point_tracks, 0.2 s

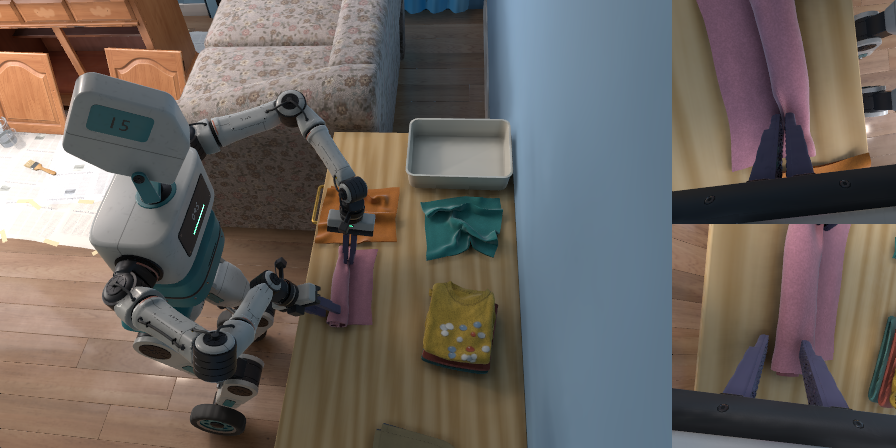R -19 242 1663, 60 35 72, 80 -26 -55, 42. L 38 102 1756, -3 75 66, -99 -11 8, 5. Base. Camera 1493, -11 -60 -79
0: (300.3, 298.8, 1.576)
1: (319.5, 311.6, 1.679)
2: (336.9, 307.8, 1.646)
10: (349.8, 227.5, 1.676)
11: (343.6, 257.2, 1.757)
12: (352.1, 258.2, 1.755)
base: (0.000, 0.000, 0.000)

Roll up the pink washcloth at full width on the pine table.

0: (300.2, 298.8, 1.576)
1: (319.4, 311.6, 1.679)
2: (336.8, 307.8, 1.645)
10: (349.8, 227.6, 1.677)
11: (343.9, 257.3, 1.757)
12: (352.5, 258.3, 1.755)
